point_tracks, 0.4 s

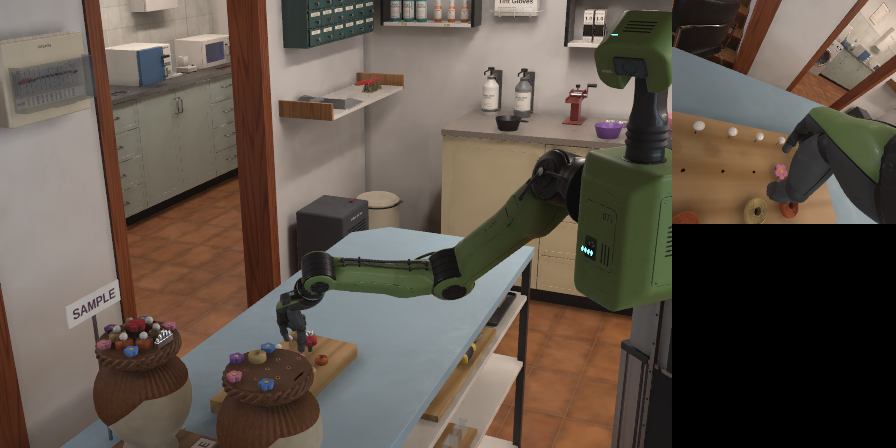R -95 260 1785, 7 94 33, -56 -24 79, 30, tips 15 16 124, 15 77 125, 7 44 74, -10 40 66. Base. Camera 1734, -3 -94 -33
0: (287.8, 290.7, 1.745)
1: (298.2, 344.0, 1.765)
2: (286.7, 336.0, 1.805)
3: (0.015, 0.016, 0.124)
4: (0.015, 0.077, 0.125)
5: (0.007, 0.044, 0.074)
6: (-0.010, 0.040, 0.066)
base: (0.000, 0.000, 0.000)

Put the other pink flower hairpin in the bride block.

0: (293.6, 293.0, 1.776)
1: (303.7, 345.0, 1.799)
2: (293.2, 336.4, 1.839)
4: (0.015, 0.078, 0.125)
